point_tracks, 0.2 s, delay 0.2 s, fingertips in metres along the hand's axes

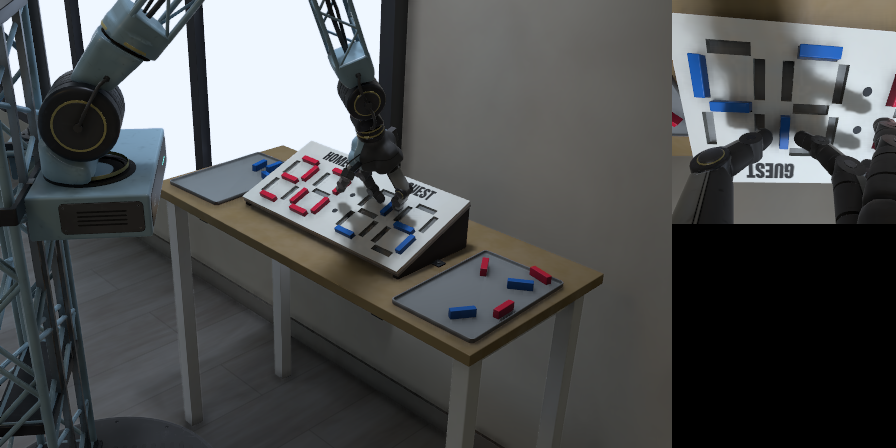R 114 -57 1795, 23 73 65, -69 -34 63, 28, tips 0 -27 176, 30 117 164, 0 24 178, -30 116 164. Base. Camera 822, 1 -90 -43
0: (375.9, 154.6, 1.718)
1: (394.7, 200.7, 1.780)
2: (378.6, 193.6, 1.811)
3 thumb: (0.000, -0.027, 0.176)
4 index: (0.030, 0.117, 0.164)
5 middle: (0.000, 0.024, 0.178)
6 ring: (-0.030, 0.116, 0.164)
base: (0.000, 0.000, 0.000)

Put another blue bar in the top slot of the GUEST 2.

0: (396.6, 149.6, 1.670)
1: (414.1, 199.3, 1.727)
2: (397.3, 190.1, 1.763)
3 thumb: (0.000, -0.030, 0.176)
4 index: (0.030, 0.124, 0.158)
5 middle: (0.000, 0.027, 0.178)
6 ring: (-0.030, 0.124, 0.158)
